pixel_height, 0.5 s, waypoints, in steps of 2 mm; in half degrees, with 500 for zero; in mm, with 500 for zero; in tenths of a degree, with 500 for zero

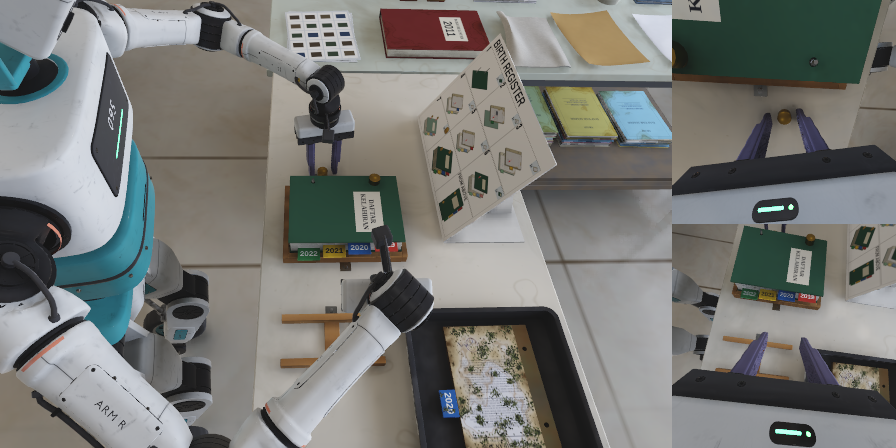R 97 732 379, -2 87 50, 100 0 4, 60. L 6 858 776, 0 100 1, -97 0 -24, 46. Base. Camera 1656, 4 81 58, 100 -5 0

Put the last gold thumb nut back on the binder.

R371289462499500499500 L322169397500500500474 B500500500
